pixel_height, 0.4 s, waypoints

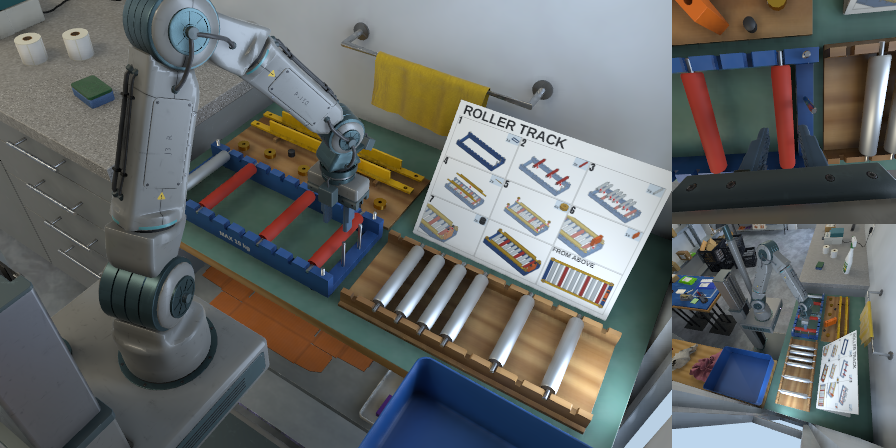R 14 809 829, 0 100 0, 84 0 -55, 36. Base. Camera 912, 1 70 71, 100 -1 0

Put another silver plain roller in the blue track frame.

R399257082500500499500 B500500500
